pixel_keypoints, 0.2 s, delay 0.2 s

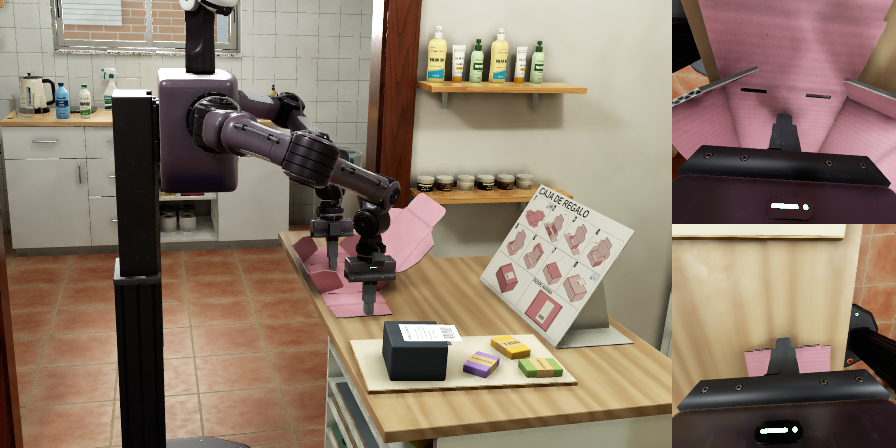R 75 196 1736, -3 97 24, -97 3 -24, 0. L -9 108 2057, 3 100 2, 97 -4 24, 0. Base. Camera 1583, 4 -96 -29

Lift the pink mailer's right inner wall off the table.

R534553500538627499527627498 L494498502499562501492562501 B500500500
